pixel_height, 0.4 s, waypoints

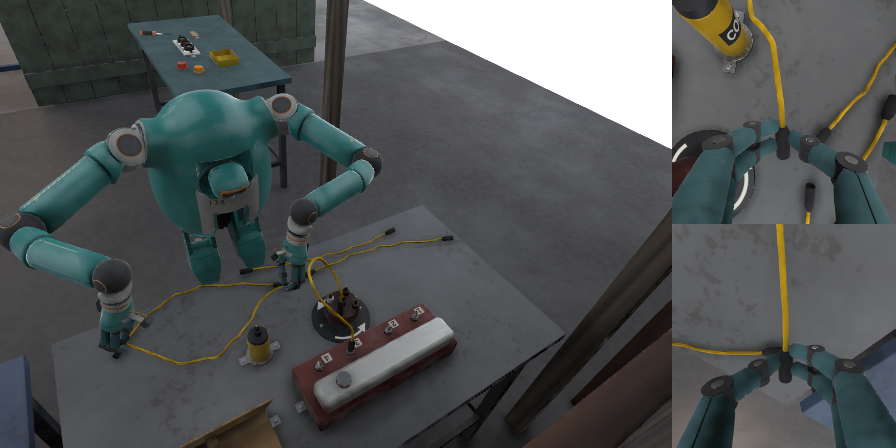R -462 910 546, -18 98 -4, -20 -7 -98, 8, tips 0 -12 143, 12 13 145, -12 14 146. L -85 922 752, -19 95 -23, -61 7 79, 8, tips 0 12 143, 12 -13 145, -12 -14 146. Base. Camera 1006, 4 67 74, 100 -6 0

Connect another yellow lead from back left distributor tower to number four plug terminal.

R146321117498550496492t500516493i500487495m500485494 L291277109481494524492t500485493i500512495m500514494 B499500500
